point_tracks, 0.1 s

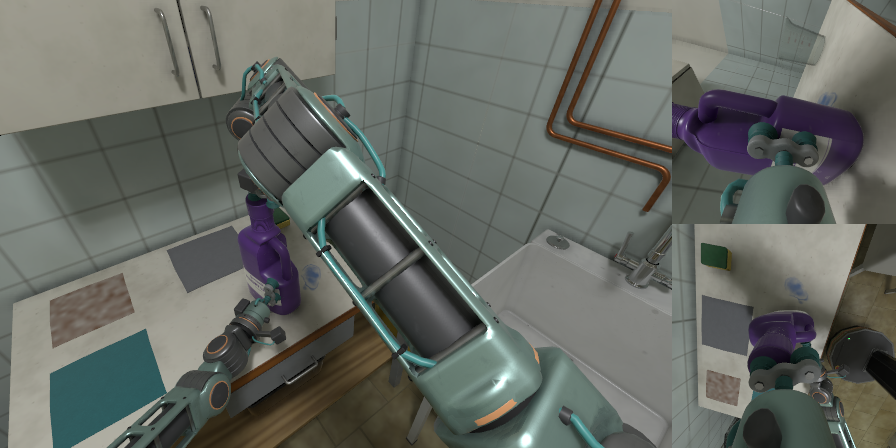R -153 -51 711, -3 69 72, 89 35 -30, 0. L -150 159 804, 37 -56 75, -2 80 60, 0. Camera 713, 0 -80 -61
0: (256.1, 152.0, 0.625)
1: (259.9, 197.9, 0.714)
2: (267.6, 200.9, 0.708)
10: (245.1, 327.5, 0.714)
11: (273.7, 291.1, 0.810)
12: (272.9, 285.5, 0.798)

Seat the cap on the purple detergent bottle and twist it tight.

0: (254.8, 152.4, 0.630)
1: (259.7, 198.7, 0.718)
2: (267.3, 201.6, 0.711)
10: (245.4, 327.6, 0.715)
11: (273.9, 290.9, 0.809)
12: (273.1, 285.4, 0.797)
